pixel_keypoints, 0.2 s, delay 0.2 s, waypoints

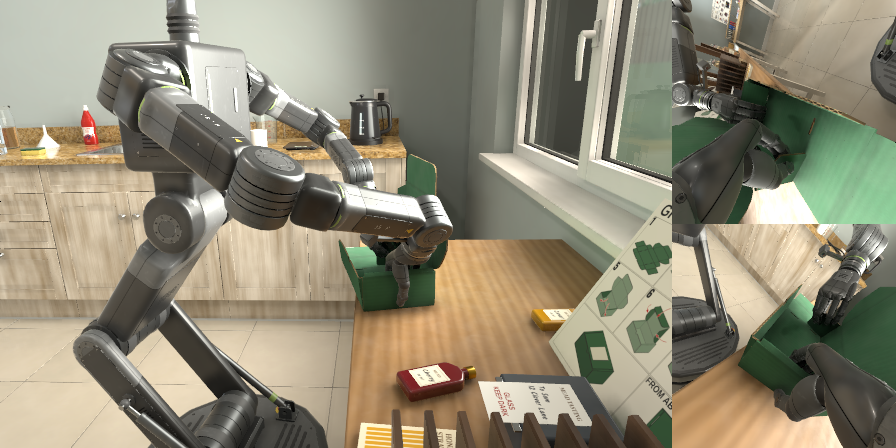R 130 154 959, 3 96 28, -20 -27 94, 26, tips 16 37 121, 21 78 125, 4 78 125, -12 80 121, -27 86 110. L 120 70 1176, 50 84 20, 20 -33 92, 0, tips 17 -42 124, 21 -54 125, 8 -52 125, -12 -49 120, -28 -50 110. Base. Camera 1216, -3 -96 -29

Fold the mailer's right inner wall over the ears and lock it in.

R562528500563613511559605490t502522491i499481496m500489497r500494499l499502499 L523481500546537500546542500t505461476i498522489m497513493r500504499l500499500 B500501500
